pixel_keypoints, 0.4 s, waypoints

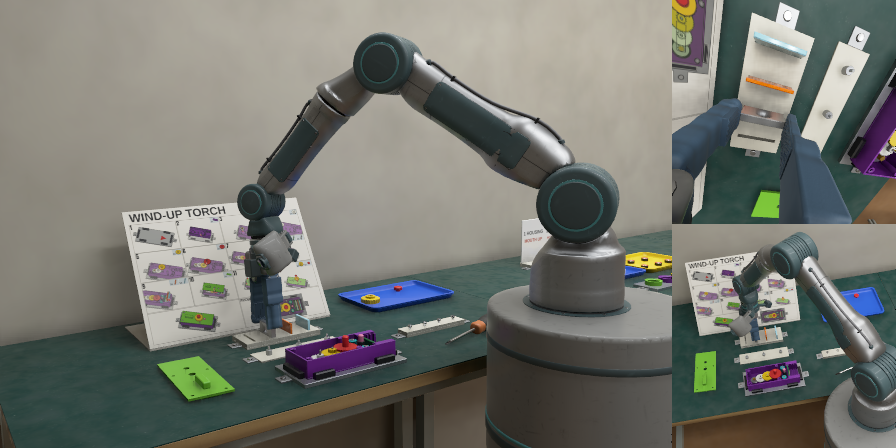R -129 201 1377, 9 100 4, 53 -1 -85, 52. Base. Camera 1245, -2 -99 -15

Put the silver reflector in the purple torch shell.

R437531491435617488450621492 B500499500
